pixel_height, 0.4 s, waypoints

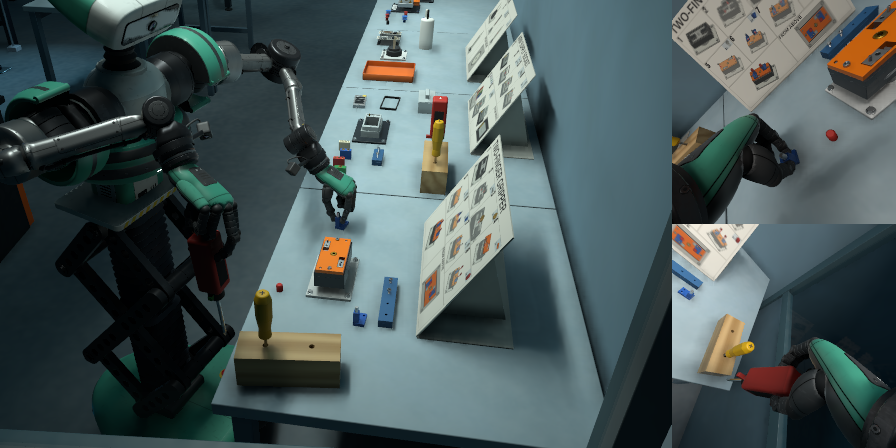R -203 589 816, -14 95 -28, 90 0 -43, 37, tips 13 18 124, 22 70 125, 7 71 126, -10 43 56, -21 37 54. L 12 853 1313, 1 100 -1, -95 1 31, 1, tips 15 -33 124, 17 -55 126, 7 -44 68, -10 -40 61, -20 -38 55. Base. Camera 883, 0 55 83, 100 0 0

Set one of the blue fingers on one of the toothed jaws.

R208246295500500500485t501517497i500493499m499490497r500500500l501500500 L337194131501554499499t501488497i501511496m500500500r500500500l501500500 B500500500
